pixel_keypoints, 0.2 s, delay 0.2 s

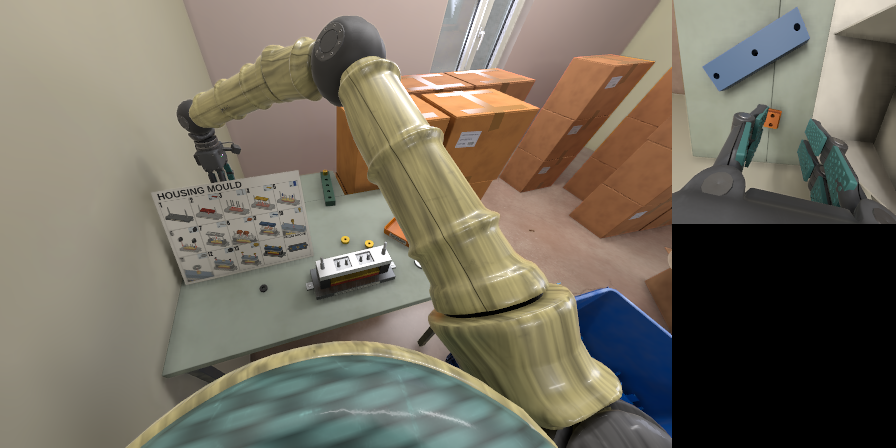R -380 -129 775, 1 70 71, 10 71 -70, 51. Base. Head -13 46. Camera 624, 0 -69 -72

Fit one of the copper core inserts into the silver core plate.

R377423574393455565388474569 B500500500
